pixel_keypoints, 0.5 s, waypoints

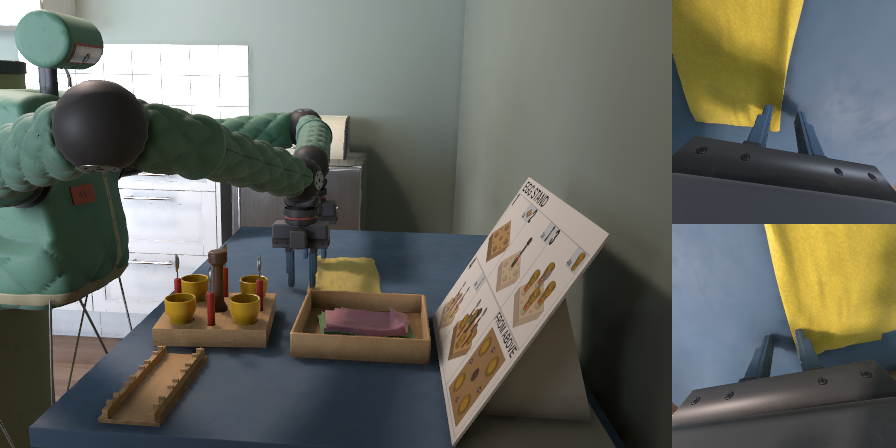R -69 115 1309, 0 98 21, 99 2 -10, 32. L -50 68 1501, 4 98 22, -99 1 11, 32. Base. Camera 419, 2 -98 -22

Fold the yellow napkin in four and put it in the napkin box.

R468473496454558498482561493 L472447493463523491489521495 B500500500
